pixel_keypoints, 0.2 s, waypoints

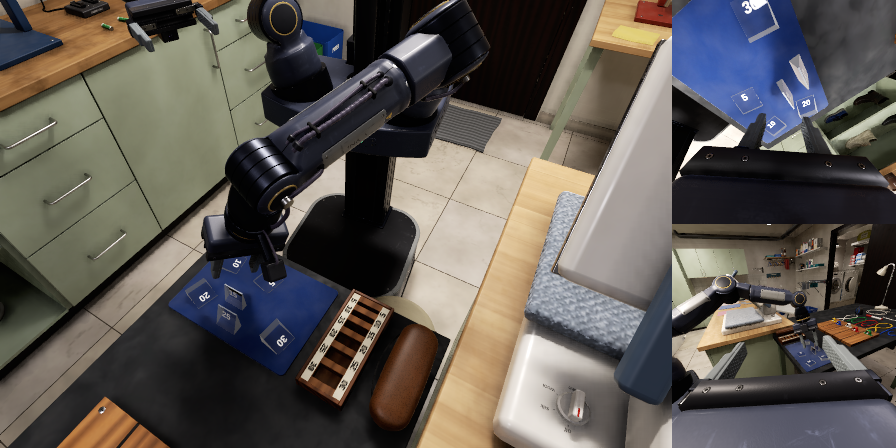R -275 -338 698, 59 64 -48, -80 44 -40, 110. L -162 69 629, -34 56 75, -88 10 -47, 51. Camera 584, -1 -67 -75

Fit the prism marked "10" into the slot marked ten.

R322179500380204500310231500 L417501507379564505420547513
